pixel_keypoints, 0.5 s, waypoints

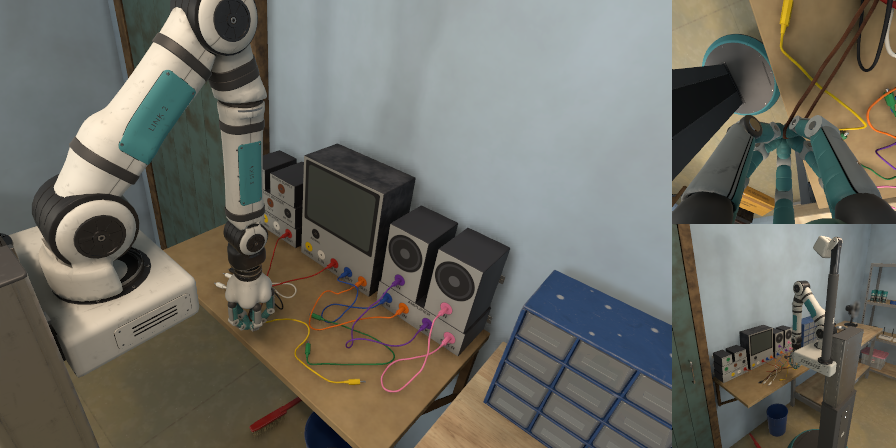R -198 230 1016, -7 83 55, 91 28 -32, 3, tips 0 -10 144, 10 -4 143, 6 8 143, -5 7 143, -9 -3 143. Base. Camera 853, 7 -83 -55

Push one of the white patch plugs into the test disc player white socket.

R416590492416647492422650494t500507496i488505492m492490492r507490493l511504493 B500500500
